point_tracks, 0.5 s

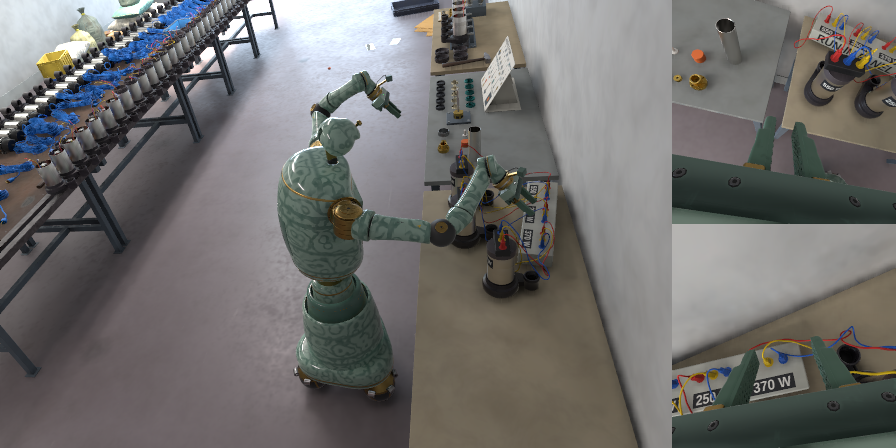R 675 -62 1809, 76 63 15, -37 62 -69, 60. L 265 -474 2242, 75 57 33, -14 62 -77, 20. Base. Camera 1428, -17 -78 -61
0: (505.5, 183.1, 1.790)
1: (531.6, 198.4, 1.837)
2: (529.1, 212.1, 1.781)
10: (376.4, 94.3, 2.203)
11: (396.5, 114.7, 2.227)
12: (397.0, 110.4, 2.258)
base: (0.000, 0.000, 0.000)

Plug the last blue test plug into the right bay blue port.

0: (482.6, 160.1, 1.751)
1: (509.8, 176.5, 1.797)
2: (506.5, 189.8, 1.741)
10: (376.3, 94.3, 2.204)
11: (396.4, 114.7, 2.227)
12: (396.9, 110.4, 2.258)
